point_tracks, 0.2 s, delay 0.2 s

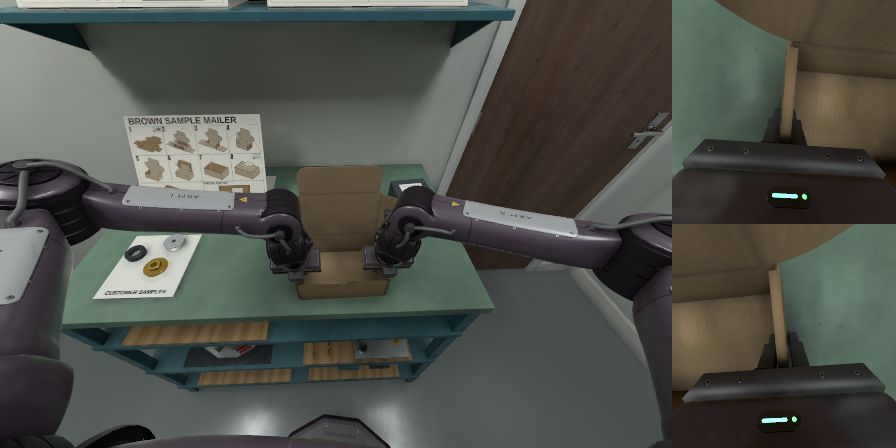R 117 116 656, -1 40 92, 100 -4 3, 16. L -92 124 649, -2 40 92, 100 -4 3, 9. Base. Head 6 46. Camera 577, 0 -69 -72
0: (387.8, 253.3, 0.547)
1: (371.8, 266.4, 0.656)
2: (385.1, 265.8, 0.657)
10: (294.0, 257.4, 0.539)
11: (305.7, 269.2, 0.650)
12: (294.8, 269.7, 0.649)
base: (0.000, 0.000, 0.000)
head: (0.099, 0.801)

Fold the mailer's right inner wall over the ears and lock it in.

0: (388.7, 251.8, 0.533)
1: (370.4, 265.1, 0.643)
2: (387.5, 264.4, 0.644)
10: (294.2, 257.9, 0.540)
11: (304.3, 269.4, 0.650)
12: (296.8, 269.7, 0.650)
